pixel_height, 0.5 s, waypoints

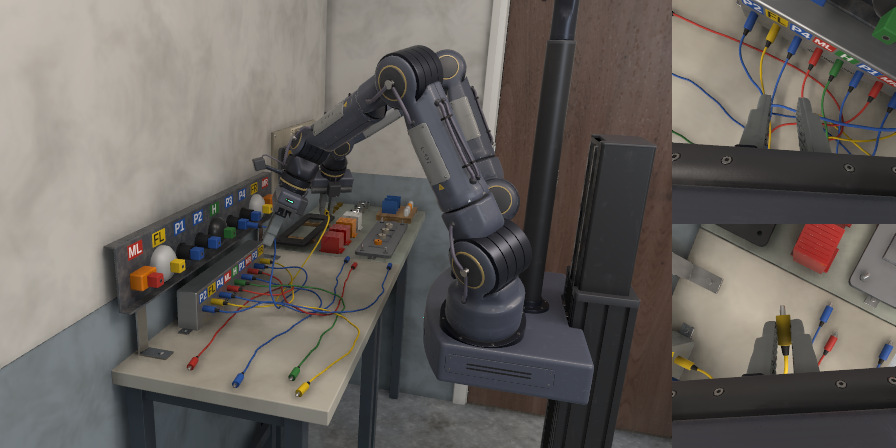R -15 406 1535, -11 91 39, 96 0 27, 13. L -137 387 1207, -41 91 -5, -13 -1 99, 24. Base. Camera 571, 1 28 96, 100 -3 0

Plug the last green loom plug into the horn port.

R314200194500432500487 L279286136499435499500 B500500500
